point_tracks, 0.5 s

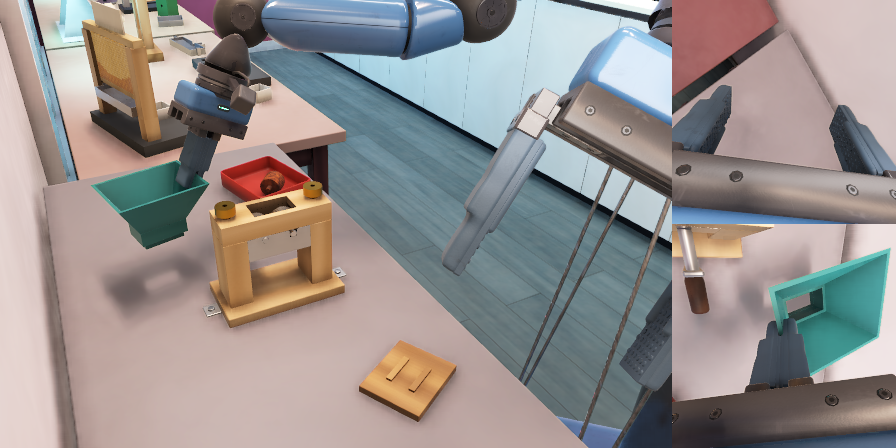R -201 -63 803, -36 91 20, -69 -11 -71, 2. L 108 39 290, -49 85 16, -85 -51 9, 94. Base. Camera 504, -1 -86 -51
0: (216.2, 93.3, 0.778)
1: (195.4, 178.2, 0.811)
2: (181.2, 175.4, 0.795)
10: (696.7, 85.1, 0.271)
11: (453.2, 241.8, 0.295)
12: (657.5, 362.1, 0.285)
base: (0.000, 0.000, 0.000)

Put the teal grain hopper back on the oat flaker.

0: (263.8, 26.1, 0.713)
1: (236.6, 119.9, 0.749)
2: (223.0, 115.6, 0.736)
10: (698.1, 84.9, 0.271)
11: (454.3, 241.5, 0.295)
12: (658.7, 362.0, 0.284)
